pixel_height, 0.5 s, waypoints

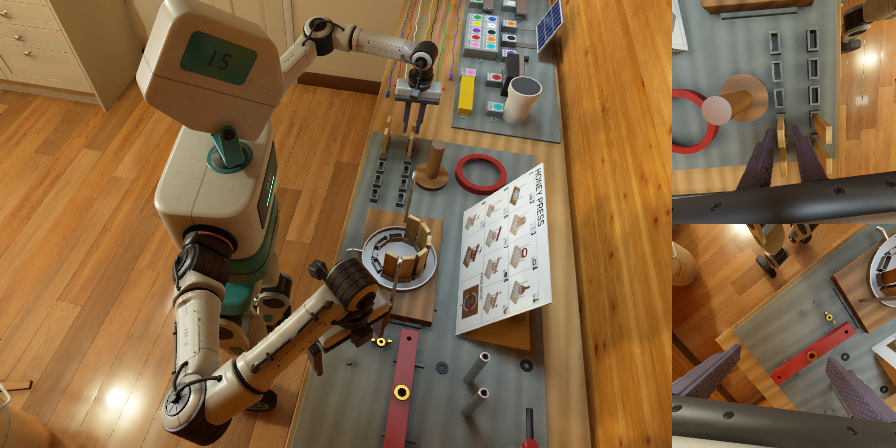R 24 859 324, 0 100 0, 84 0 54, 128. L 237 998 1092, -1 100 0, -99 -1 15, 27. Base. Camera 1178, 0 81 59, 100 0 0

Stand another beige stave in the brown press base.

R348348319 L412127160501507499500 B500500500
